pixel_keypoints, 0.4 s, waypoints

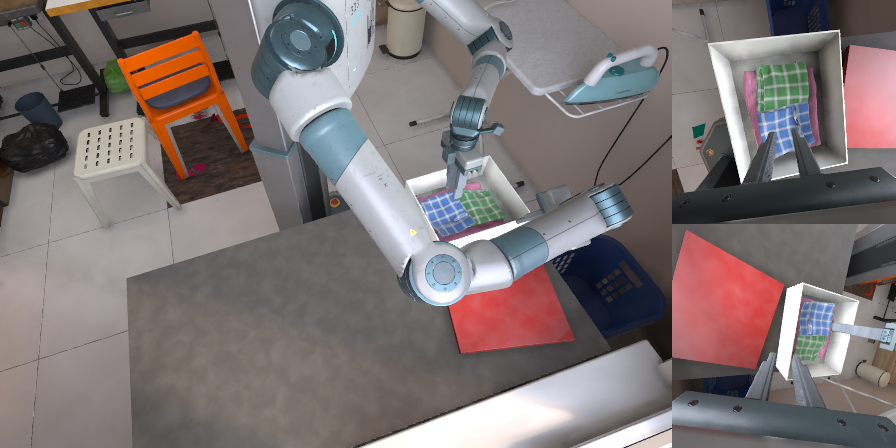R 459 10 962, -6 16 99, -31 -94 13, 30. L 332 -97 1123, 10 62 78, 30 73 -62, 30. Base. Camera 1048, -7 -53 -85

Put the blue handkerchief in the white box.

R723503487696527489689497488 L630432507625481517617460512 B500500500
